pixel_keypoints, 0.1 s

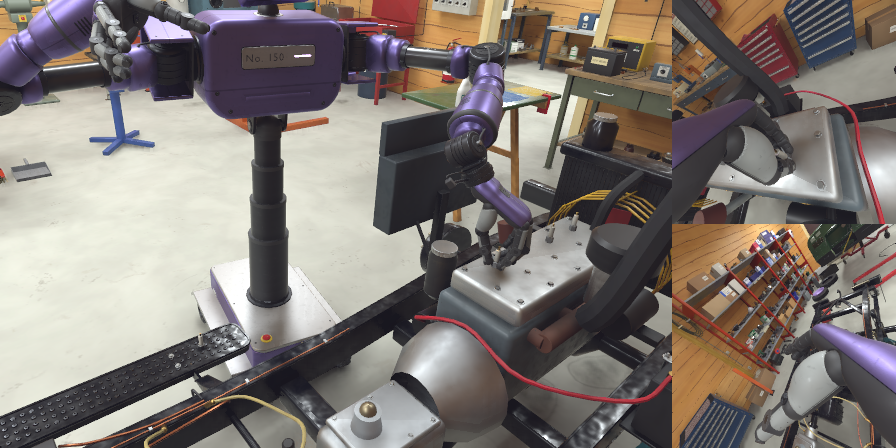R -365 -394 1084, 78 53 -33, -60 48 -64, 168, tips 26 -19 216, 37 182 218, 7 183 219, -22 184 213, -49 181 180. L 465 104 1490, -7 89 46, -91 -24 33, 11, tips 25 -62 217, 37 -99 219, 7 -100 219, -22 -95 213, -48 -99 191. Camera 1677, 5 -88 -47

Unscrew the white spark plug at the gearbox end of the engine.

R291189500361206500289239500t500500500i500500500m500500500r500500500 L668498496655552494662553502t504479493i499510496m500507497r500499500l500499500
